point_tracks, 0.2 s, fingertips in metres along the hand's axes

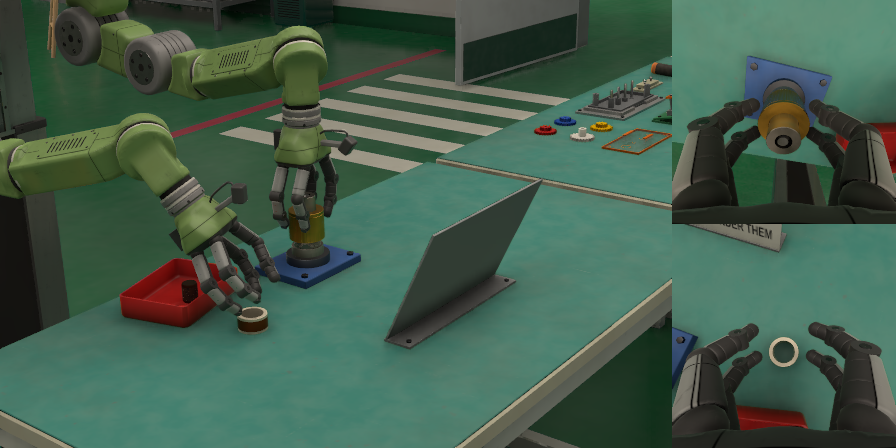R -117 93 1583, 59 80 10, -31 34 -89, 55, tips 19 -36 146, 18 35 146, -18 35 146, -18 -36 146. L -48 -15 1776, 3 93 36, -47 33 -82, 54, tips 19 35 147, 18 -35 146, -18 -35 146, -18 35 146. Base. Camera 700, -3 -94 -35
0: (200.9, 221.3, 1.571)
1: (262.1, 278.9, 1.616)
2: (242.2, 299.8, 1.549)
3 thumb: (0.019, -0.036, 0.146)
4 index: (0.018, 0.035, 0.146)
5 middle: (-0.018, 0.035, 0.146)
6 ring: (-0.018, -0.036, 0.146)
10: (301.8, 140.6, 1.733)
11: (293.2, 220.9, 1.745)
12: (316.3, 205.9, 1.806)
13 thumb: (0.019, 0.035, 0.147)
14 index: (0.018, -0.035, 0.146)
15 middle: (-0.018, -0.035, 0.146)
16 ring: (-0.018, 0.035, 0.146)
base: (0.000, 0.000, 0.000)

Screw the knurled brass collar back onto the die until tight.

0: (201.1, 221.3, 1.571)
1: (262.3, 278.9, 1.616)
2: (242.3, 299.8, 1.549)
3 thumb: (0.019, -0.035, 0.146)
4 index: (0.018, 0.036, 0.146)
5 middle: (-0.018, 0.035, 0.147)
10: (301.9, 140.9, 1.734)
11: (304.9, 221.9, 1.741)
12: (305.0, 205.7, 1.811)
13 thumb: (0.018, 0.036, 0.146)
14 index: (0.018, -0.036, 0.146)
